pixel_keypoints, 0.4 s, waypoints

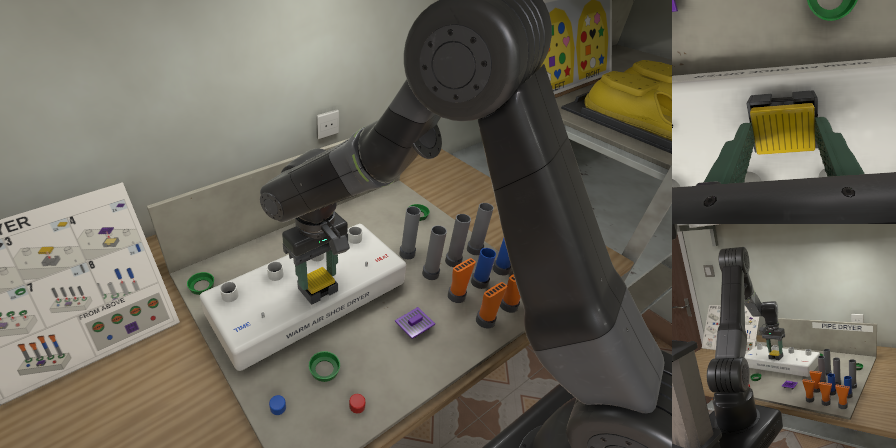R -36 98 856, 0 78 63, -82 36 -44, 53. Base. Camera 743, 0 -77 -63

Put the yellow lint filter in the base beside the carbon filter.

R478506503495568502466589505
